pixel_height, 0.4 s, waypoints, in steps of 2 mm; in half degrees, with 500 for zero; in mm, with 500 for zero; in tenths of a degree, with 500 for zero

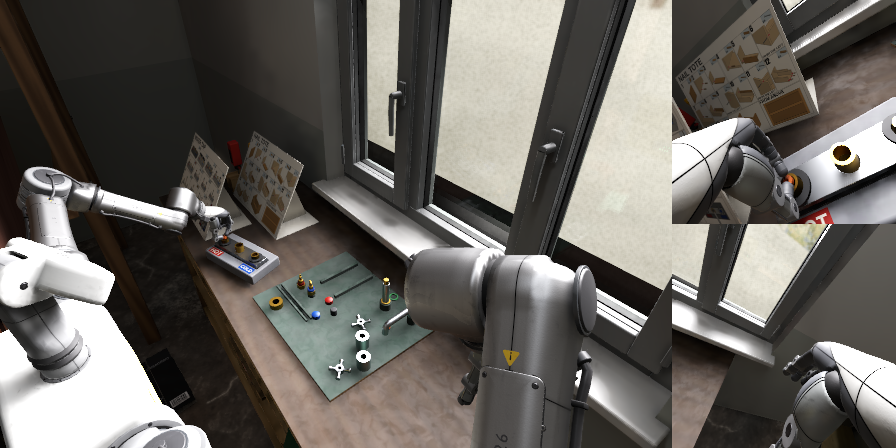R 194 466 308, 0 100 1, 96 0 27, 104, tips 9 -10 133, 25 112 135, 7 113 135, -11 113 131. L -445 830 1142, 0 100 0, -51 0 -86, 1, tips 18 -38 122, 18 -64 125, 7 -48 73, -11 -45 64. Base. Camera 1690, -3 57 82, 100 5 0

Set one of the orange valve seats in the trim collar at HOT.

R505377612500500500500 L223237427500499500499t501496499i501505498m500500500r500500500 B500500500
